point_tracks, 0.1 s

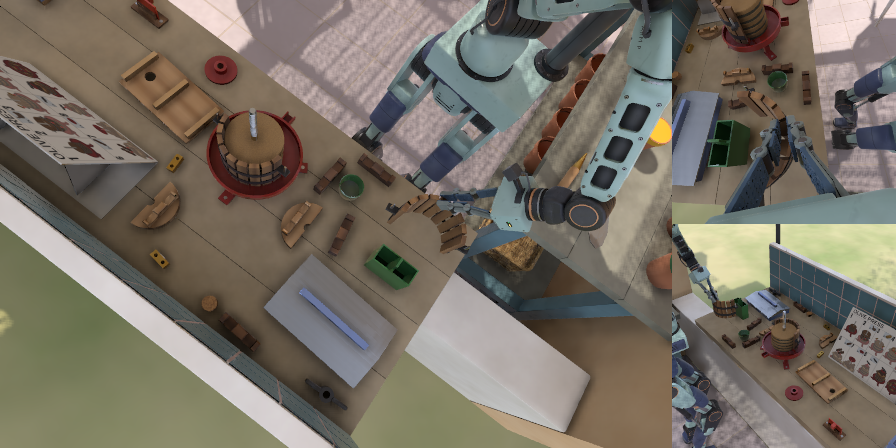R 253 -52 917, -68 -8 73, 41 -86 30, 12. Base. Camera 1019, 16 -25 -96
0: (499.4, 202.0, 0.829)
1: (445.1, 205.8, 0.912)
2: (449.8, 194.0, 0.921)
base: (0.000, 0.000, 0.000)

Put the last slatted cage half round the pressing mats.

0: (499.6, 201.6, 0.828)
1: (446.0, 203.4, 0.913)
2: (449.0, 195.8, 0.919)
base: (0.007, -0.022, 0.000)
